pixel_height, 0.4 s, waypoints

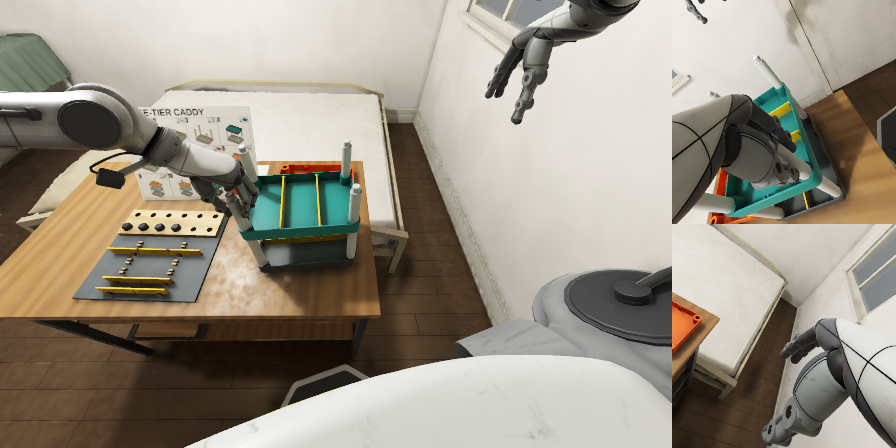R 308 205 446, -1 100 -4, 13 4 99, 89, tips 10 -1 134, 26 103 137, 6 106 135, -11 43 71. L -209 371 330, 1 100 0, -98 1 -20, 18, tips 16 -35 136, 27 -68 136, 7 -70 136, -11 -43 71. Base. Head -17 52. Camera 627, 0 79 62, 100 0 0

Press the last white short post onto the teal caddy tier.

R454125350490535503471t503517500i500489498m500482500r500500500 L228196291500500500507t500504499i500495500m500494500r500500500 B500500500
